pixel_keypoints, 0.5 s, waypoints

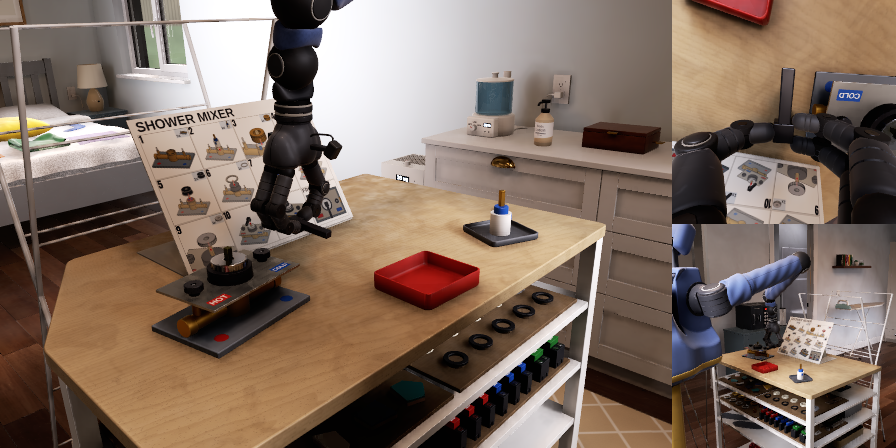R -69 4 967, -1 93 36, -58 29 -76, 18, tips 0 -22 158, 15 19 160, -15 19 159. Camera 420, -4 -94 -33

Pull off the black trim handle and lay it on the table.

R500410600502500591495506605t500509495i500492496m500492496
